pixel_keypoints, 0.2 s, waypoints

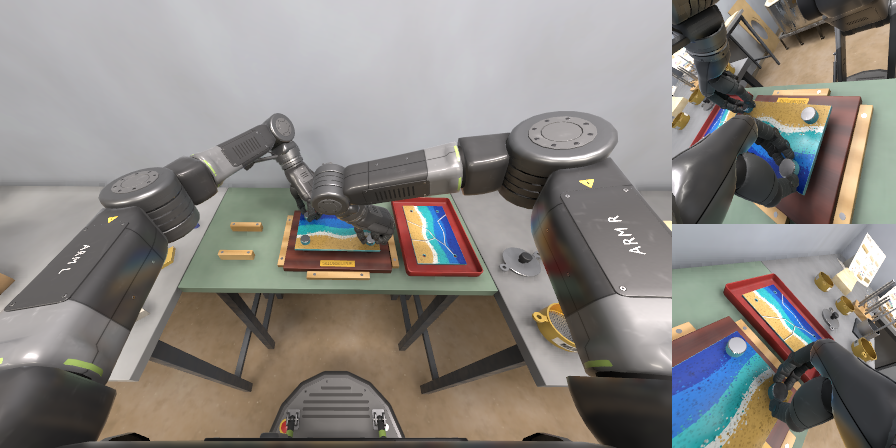R 89 37 575, 0 66 75, 97 -19 16, 18, tips 15 30 124, 24 63 126, 6 63 125, -10 43 56, -22 42 51. L -80 -29 633, 0 66 75, -73 -51 45, 17, tips 16 -31 124, 24 -63 125, 6 -63 125, -10 -43 56, -22 -41 51. Base. Head 0 46. Camera 523, 0 -66 -75

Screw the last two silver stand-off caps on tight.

R540470500529522500539518500t499500500i500501500m500501500r500500500l500500500 L468431499468479496476486503t500501500i500499500m500499500r500500500l500500500 B500500500
